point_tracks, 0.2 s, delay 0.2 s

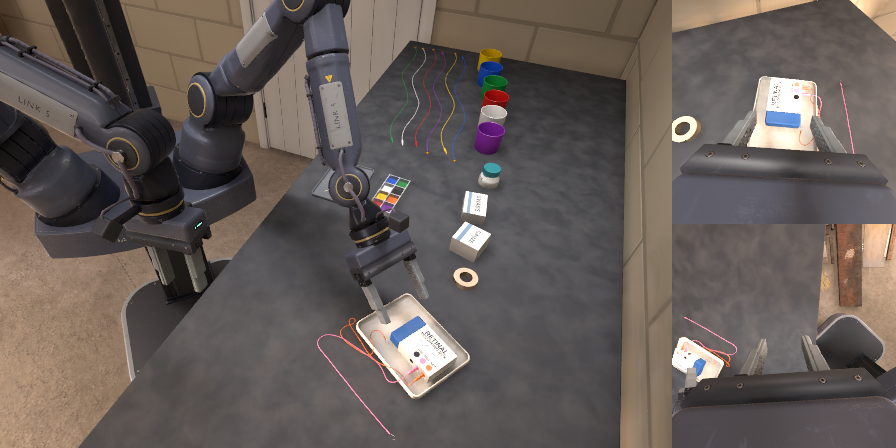R -234 84 694, 6 84 54, -94 -14 33, 50. L 116 138 783, 41 91 8, -82 41 -41, 78. Camera 728, 0 -71 -71
0: (161.1, 210.5, 0.630)
1: (201.4, 281.7, 0.683)
2: (163.8, 273.7, 0.706)
10: (373.8, 240.3, 0.773)
11: (380.2, 317.0, 0.764)
12: (422.9, 289.8, 0.803)

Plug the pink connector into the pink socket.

0: (160.9, 210.5, 0.630)
1: (201.3, 281.6, 0.683)
2: (163.7, 273.6, 0.706)
10: (367.9, 216.2, 0.754)
11: (374.4, 294.6, 0.744)
12: (418.4, 267.8, 0.784)
